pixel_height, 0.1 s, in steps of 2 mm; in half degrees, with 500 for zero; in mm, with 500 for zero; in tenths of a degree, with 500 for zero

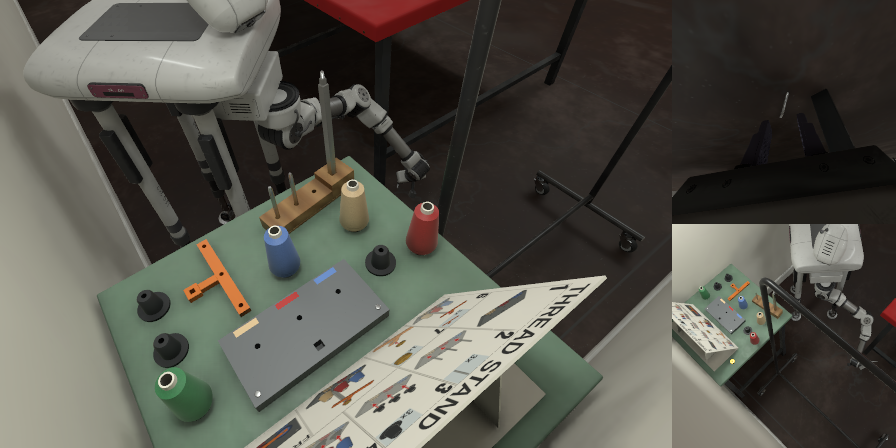R 220 1272 1231, -12 82 56, -98 0 -20, 36. Base. Camera 1379, -5 79 62, 100 7 0

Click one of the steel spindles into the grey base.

R404179051500501500496 B500500500
